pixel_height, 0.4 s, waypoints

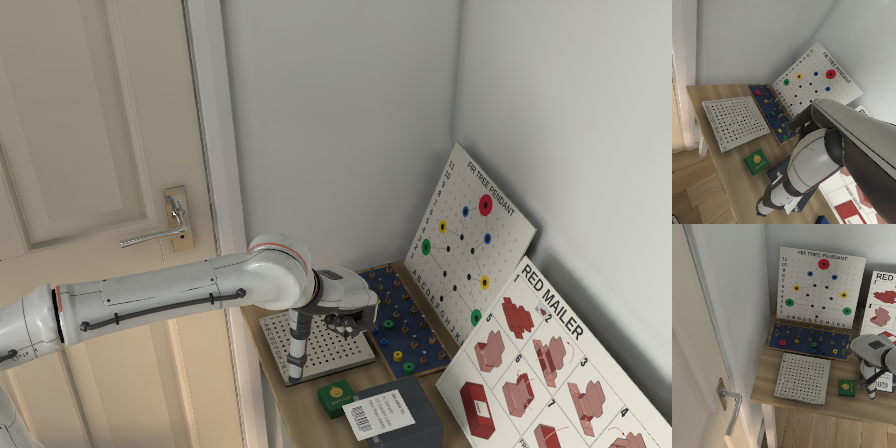R -33 988 963, 0 100 0, 60 0 80, 97, tips 21 -16 175, 22 143 178, 9 62 105, -14 56 93, -30 55 85. Base. Camera 1169, -1 61 79, 100 2 0

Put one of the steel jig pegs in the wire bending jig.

R329339178500500500497t500503501i499499500m500500500r500500500l500500500
